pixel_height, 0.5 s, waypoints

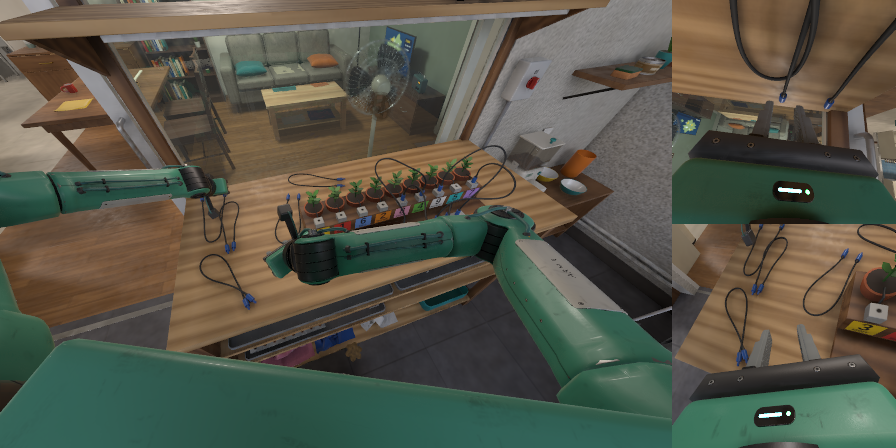R -143 470 320, -52 66 54, 72 0 70, 38. L -429 551 629, -15 75 64, -97 0 -24, 31. Base. Head 6 49. Camera 598, 0 76 65, 100 0 0

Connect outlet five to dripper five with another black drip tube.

R279249127 L221190034499500500495 B500500500 E500500
